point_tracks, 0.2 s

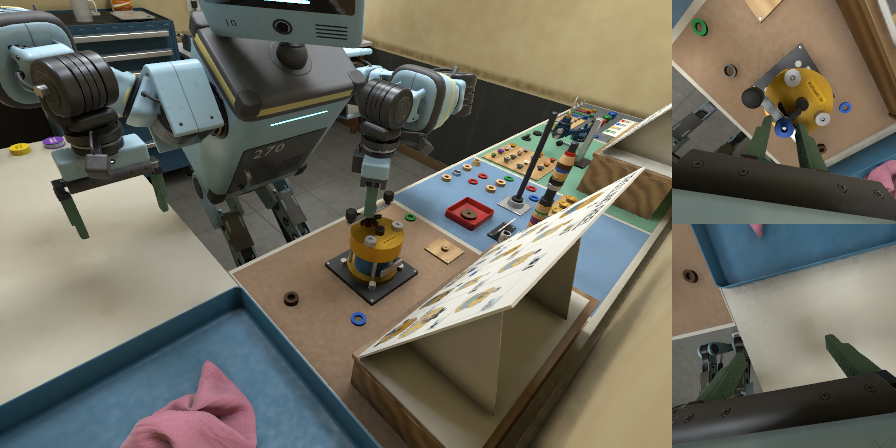R -342 -13 587, -6 79 61, -75 36 -55, 110. L 70 -39 741, -6 79 61, -18 60 -78, 34. Base. Camera 577, 6 -79 -61
0: (98.8, 146.4, 0.515)
1: (164.1, 201.5, 0.623)
2: (77.6, 229.9, 0.552)
10: (377.5, 150.3, 0.667)
11: (368.2, 211.5, 0.720)
12: (370.9, 196.8, 0.762)
base: (0.000, 0.000, 0.000)

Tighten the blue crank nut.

0: (98.9, 146.4, 0.515)
1: (164.2, 201.5, 0.623)
2: (77.7, 229.9, 0.552)
10: (377.9, 150.0, 0.667)
11: (374.7, 211.3, 0.721)
12: (365.1, 196.5, 0.761)
